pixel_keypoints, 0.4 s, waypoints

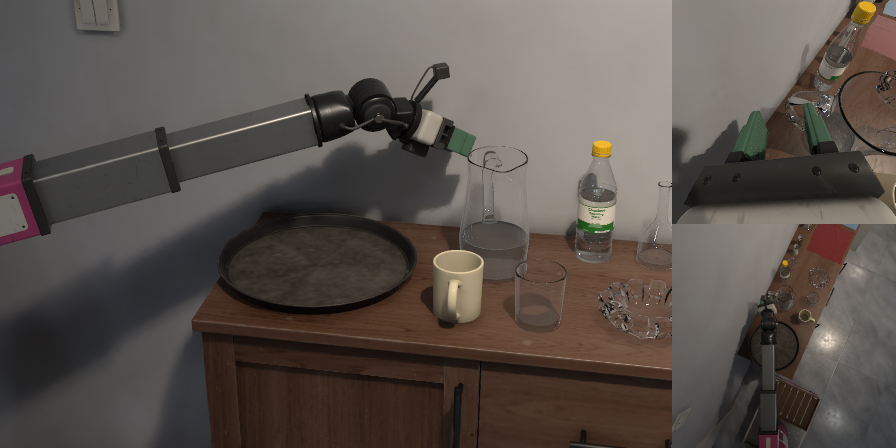R 212 -143 1956, 83 31 46, 41 21 -89, 46. Camera 1734, -2 -90 -44

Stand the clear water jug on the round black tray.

R555386529618397507622418507
